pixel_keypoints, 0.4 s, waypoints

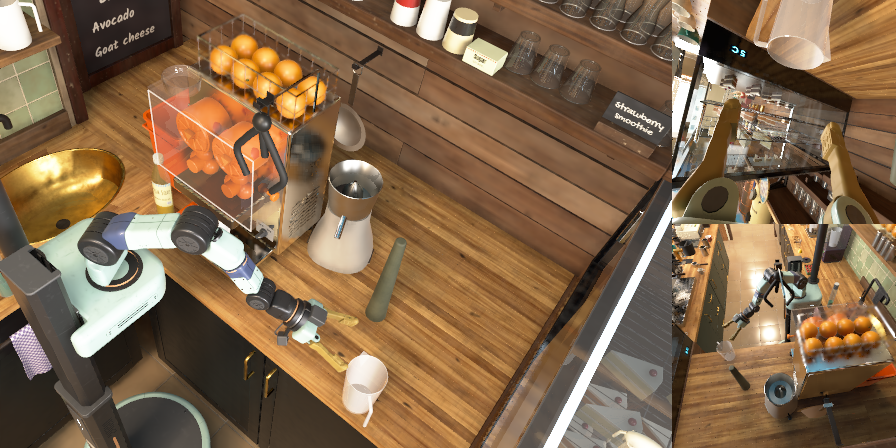R 22 261 1247, 79 52 32, 22 -73 65, 100. Camera 2264, 13 -64 -76

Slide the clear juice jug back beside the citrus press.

R461672563496745561509673561
